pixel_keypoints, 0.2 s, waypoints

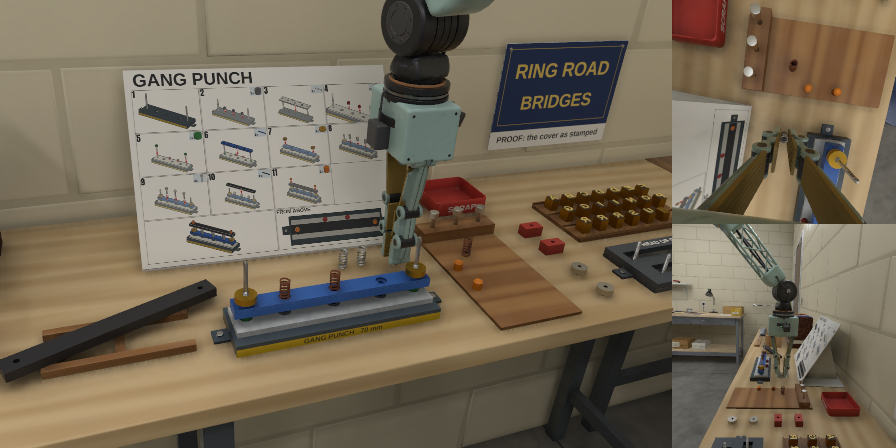R 93 34 972, -6 88 48, 35 47 -81, 13. Camera 533, 6 -88 -48

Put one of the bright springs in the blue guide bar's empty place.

R570399480555503475561513485
